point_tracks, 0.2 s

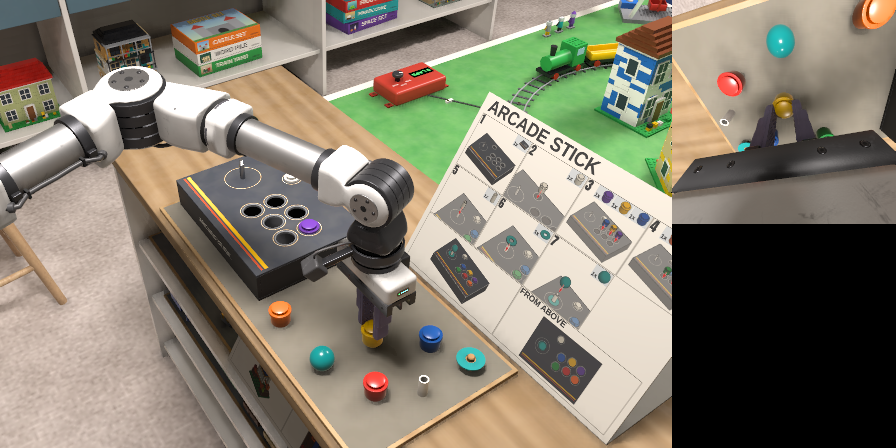R 51 136 948, 0 77 64, -56 -53 64, 23. Camera 773, 0 -77 -64
0: (375.1, 257.2, 0.871)
1: (381.6, 331.3, 0.934)
2: (362.9, 311.8, 0.961)

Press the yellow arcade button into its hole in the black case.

0: (358.7, 224.8, 0.891)
1: (361.4, 294.6, 0.961)
2: (352.9, 286.1, 0.974)
